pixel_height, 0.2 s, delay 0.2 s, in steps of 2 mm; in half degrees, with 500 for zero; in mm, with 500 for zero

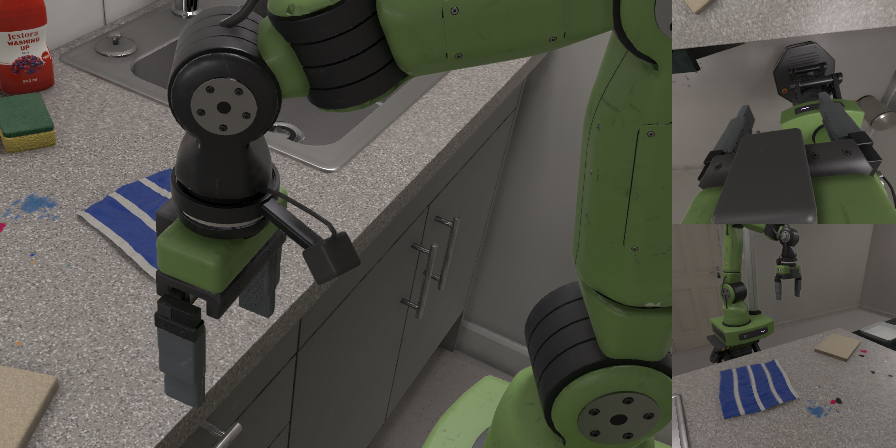R -40 469 448, 0 100 0, 42 0 91, 94. Camera 1565, 6 62 79, 100 -10 0

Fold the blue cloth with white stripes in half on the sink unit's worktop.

R218331544500497500460
